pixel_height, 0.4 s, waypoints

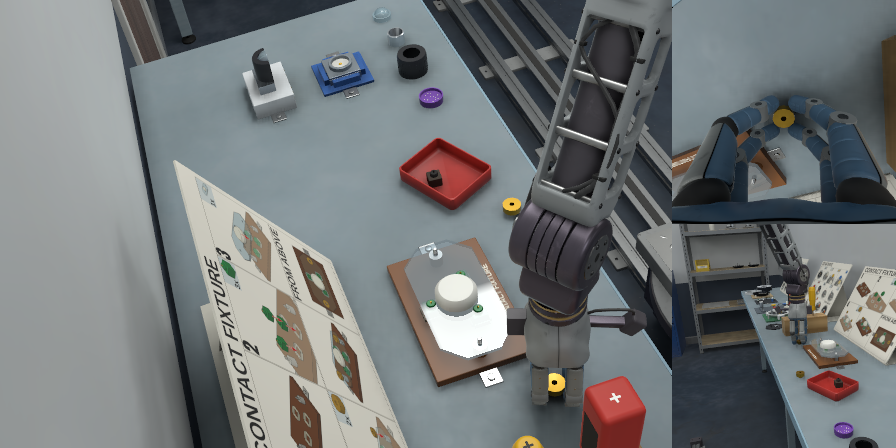R 116 907 560, 0 100 0, -13 0 -99, 10, tips 19 -13 147, 18 13 146, -18 12 147, -18 -13 146. Base. Camera 924, -12 72 68, 99 16 0

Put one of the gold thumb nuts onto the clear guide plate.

R554381017500500500490t500508500i500492500m500492500r500507500 B500500500
